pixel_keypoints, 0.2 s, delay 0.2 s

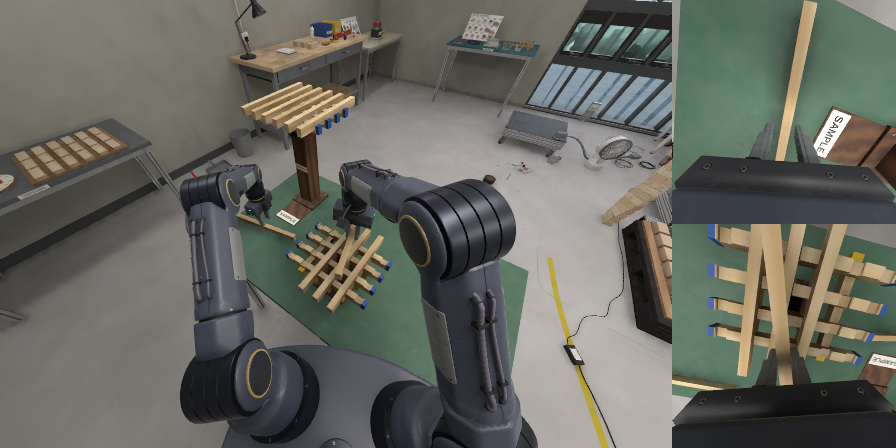R 51 32 697, 1 65 76, -95 -23 21, 17. L -293 -19 926, 1 66 75, 34 -71 62, 30. Base. Camera 771, 0 -65 -76

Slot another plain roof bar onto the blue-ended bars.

R484478506489520506484516505 L420465539431489535424502537 B500500500
